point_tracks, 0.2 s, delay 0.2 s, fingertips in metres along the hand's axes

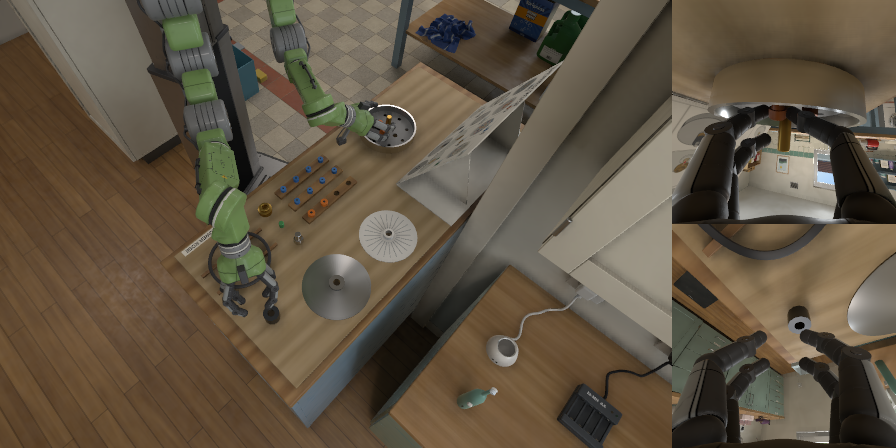R -176 168 884, 12 80 59, 95 -26 17, 36, tips 18 -26 146, 18 26 147, -18 26 147, -18 -26 147. L 142 -294 1209, 73 -2 69, -47 -74 47, 16, tips 19 9 146, 18 -23 149, -18 -23 146, -18 74 147. Base. Camera 1835, 2 -49 -87
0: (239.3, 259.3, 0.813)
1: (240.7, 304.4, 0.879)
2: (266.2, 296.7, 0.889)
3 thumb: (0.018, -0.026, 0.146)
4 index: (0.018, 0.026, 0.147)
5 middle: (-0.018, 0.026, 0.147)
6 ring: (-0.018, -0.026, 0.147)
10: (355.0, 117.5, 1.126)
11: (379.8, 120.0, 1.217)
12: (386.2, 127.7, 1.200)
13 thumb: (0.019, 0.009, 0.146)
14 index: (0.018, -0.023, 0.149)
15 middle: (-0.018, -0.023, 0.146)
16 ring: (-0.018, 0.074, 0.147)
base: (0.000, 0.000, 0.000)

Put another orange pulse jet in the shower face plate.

0: (239.3, 259.5, 0.813)
1: (240.7, 304.6, 0.879)
2: (266.2, 296.9, 0.889)
3 thumb: (0.018, -0.027, 0.146)
10: (354.5, 118.3, 1.128)
11: (380.7, 122.4, 1.215)
12: (384.4, 126.9, 1.205)
13 thumb: (0.019, 0.005, 0.145)
14 index: (0.018, -0.019, 0.149)
